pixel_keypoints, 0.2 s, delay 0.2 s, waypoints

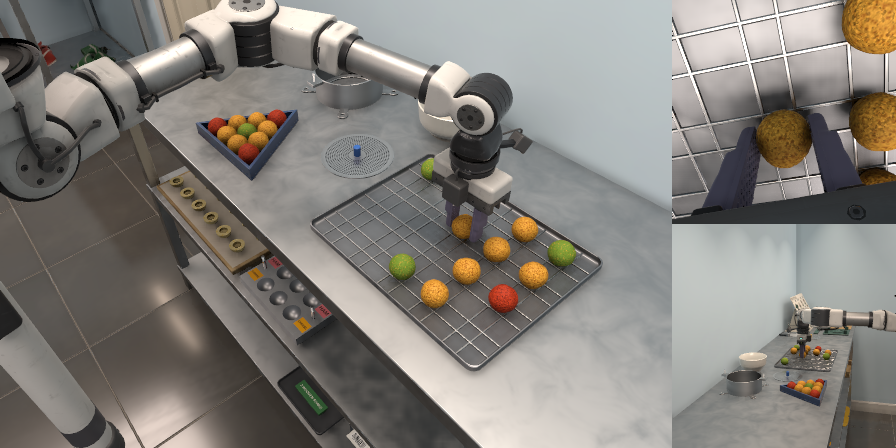R 204 2 887, 6 71 70, 64 51 -57, 38. Base. Camera 1495, -6 -72 -69

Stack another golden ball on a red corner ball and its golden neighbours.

R635410496614485495639511498 B500501500
